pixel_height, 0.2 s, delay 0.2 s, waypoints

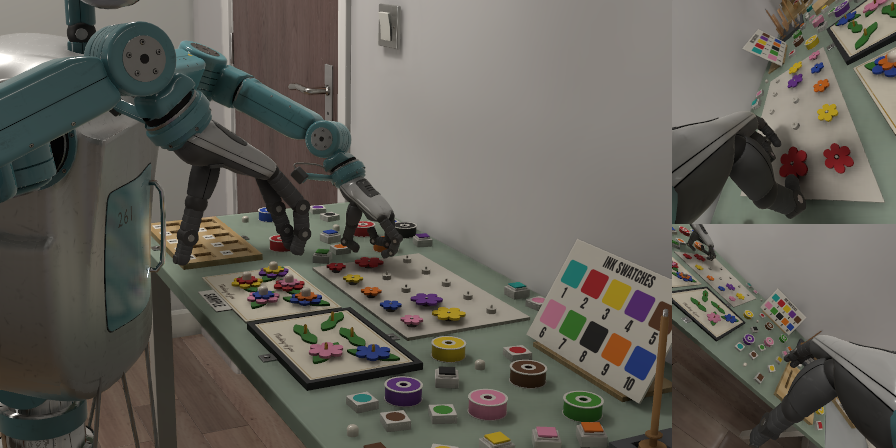R -98 301 993, 0 100 0, 91 0 41, 96, tips 15 -12 123, 21 106 124, 4 106 125. L 62 539 1719, -1 100 -1, -81 0 59, 31, tips 16 -16 108, 16 -79 108, 6 -44 74. Base. Camera 564, 0 27 96, 100 0 0

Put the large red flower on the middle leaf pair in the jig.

R237246263 L369264011500500500499t500499500i500501500m500500500 B500500500
